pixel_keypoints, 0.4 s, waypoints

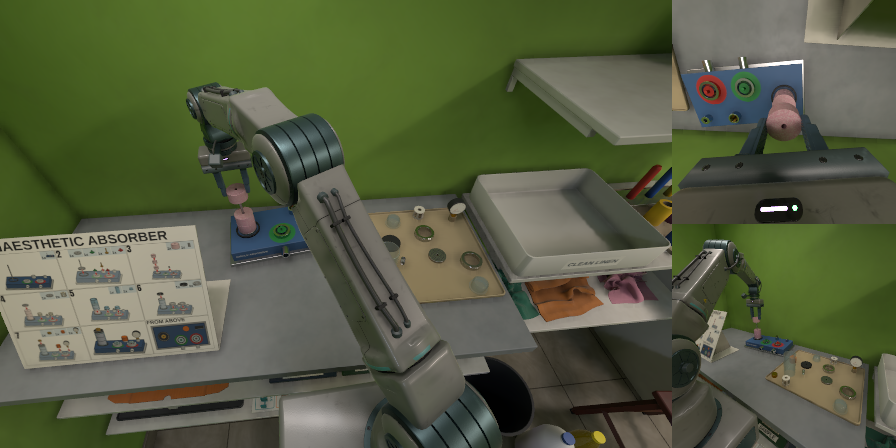R -256 -89 789, 0 69 72, -97 17 -16, 47. Base. Camera 723, 0 -68 -73

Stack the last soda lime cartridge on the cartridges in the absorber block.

R392409545415462539392467542 B500500500
